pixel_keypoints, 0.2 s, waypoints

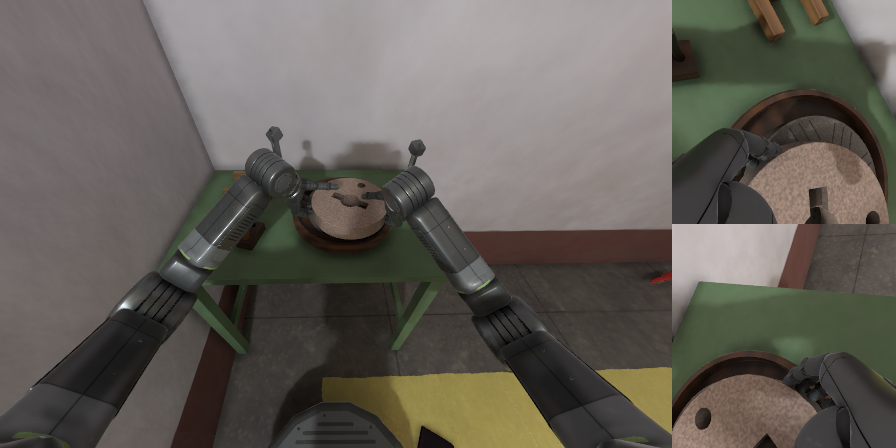R 115 -59 643, -52 -9 85, 80 30 52, 84, tips 15 1 124, 20 99 124, 3 101 124, -14 98 121, -27 91 108. L -40 -80 642, 77 2 64, 62 -26 -74, 96, tips 15 12 123, 21 -109 123, 4 -113 124, -13 -111 120, -28 -104 102. Base. Camera 551, 1 -69 -72

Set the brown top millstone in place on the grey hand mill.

R572451558525447529543460531t500501500i501485502m502478501r503487501l499503499 L452453491502439512477464495t500500500i501508503m500515503r500509503l500500500
